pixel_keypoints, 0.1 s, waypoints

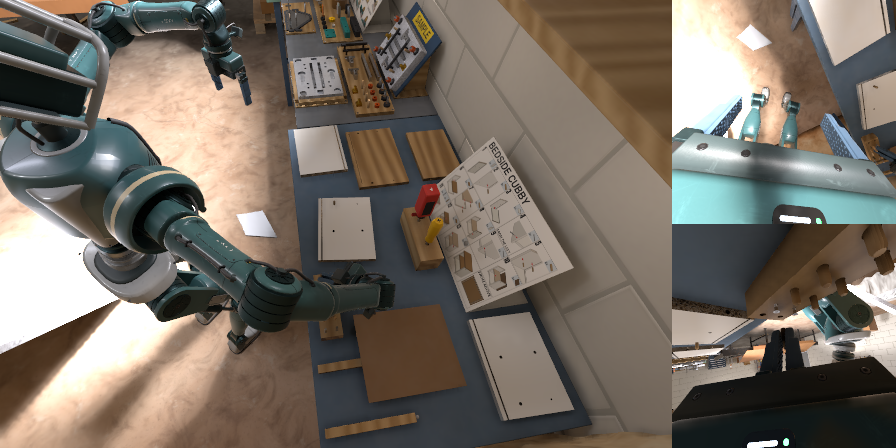R -33 152 869, -66 -4 75, -55 71 -44, 6. L -303 -387 916, -1 53 85, 81 50 -31, 110. Base. Camera 1712, 1 -53 -85

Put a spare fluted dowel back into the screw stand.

R517593507489577505486585509 L385242500 B500499500
